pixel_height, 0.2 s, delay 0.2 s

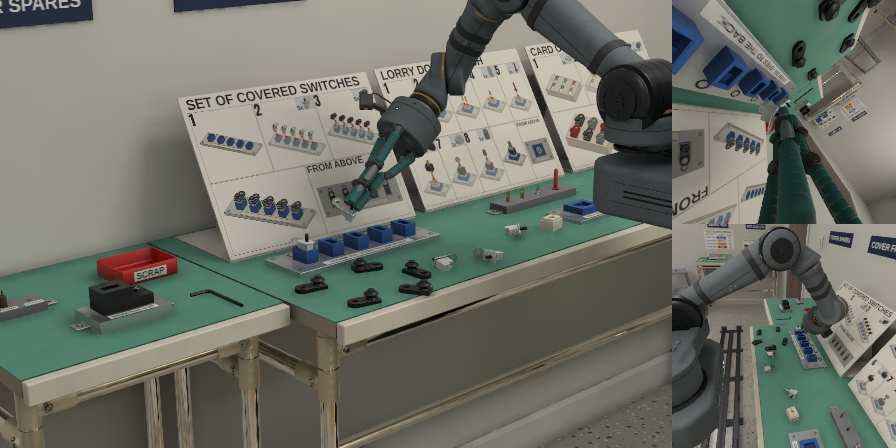R 23 504 1851, -58 64 -50, 68 4 -74, 6. Base. Camera 601, -1 28 96, 100 2 0

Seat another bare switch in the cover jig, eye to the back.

R332206093453538480494 B500500500
